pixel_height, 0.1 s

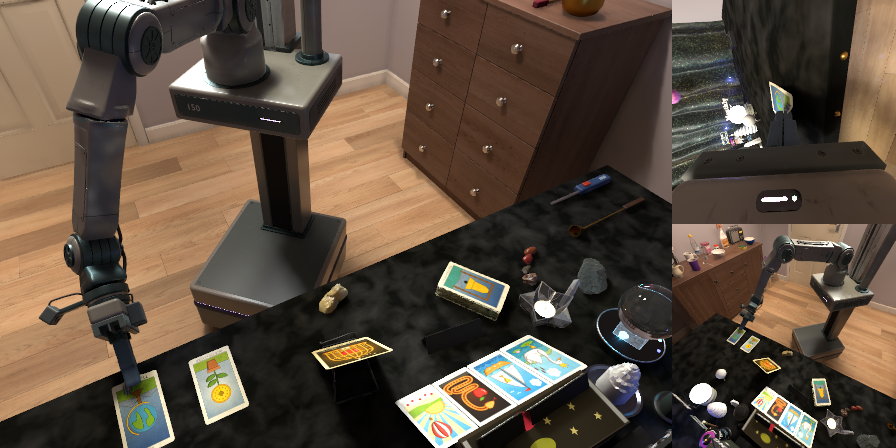R -322 663 328, 40 49 -78, -22 87 43, 0. Camera 692, 0 70 72, 100 0 0

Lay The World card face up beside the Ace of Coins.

R132378027500500500500
